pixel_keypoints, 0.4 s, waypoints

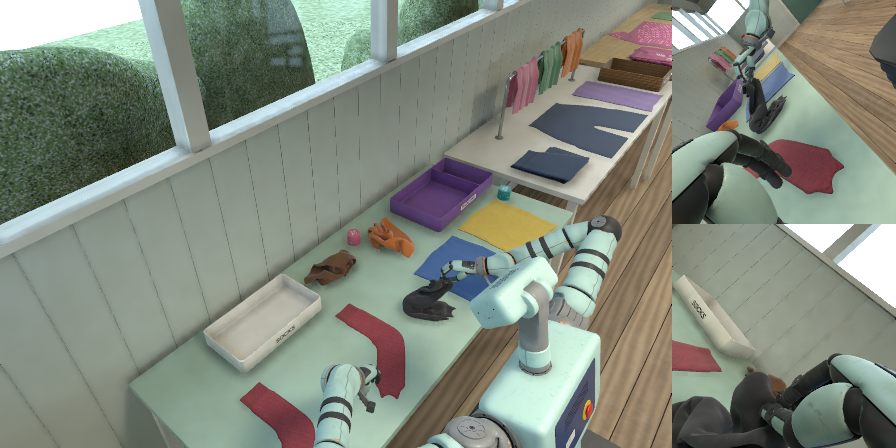R 362 184 1635, -47 60 65, -83 -55 -9, 0, tips 24 42 101, 17 52 106, 6 42 103. L 89 437 1305, 10 74 66, -51 61 -61, 48, tips 13 -9 105, 18 -70 105, 4 -69 105. Base. Camera 1267, -5 -80 -59

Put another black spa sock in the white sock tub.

R639568509618600507613596506t495528479i498469483m498492495 L530708500525763498540728502t500500500i500500500m500500500 B500500500
